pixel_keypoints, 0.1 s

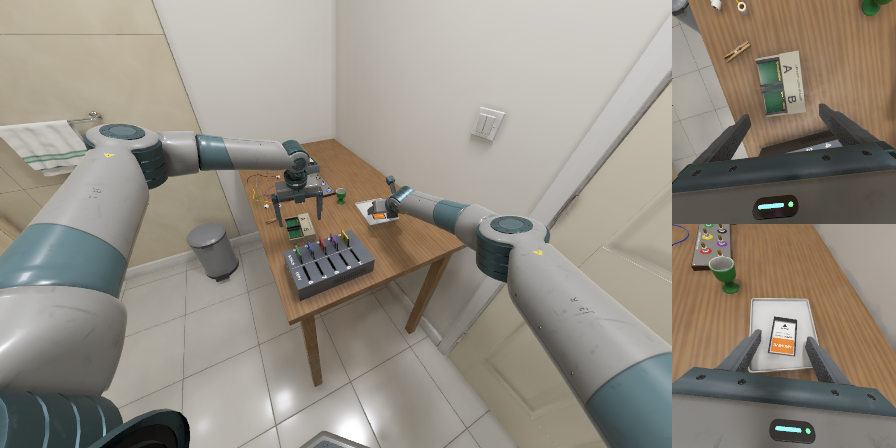R 189 -56 964, -10 8 99, 99 -8 10, 83. L -130 -17 813, -5 65 76, 95 -19 23, 128. Camera 613, 0 -77 -64

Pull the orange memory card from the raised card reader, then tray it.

R555458451529469455560465459 L461454500
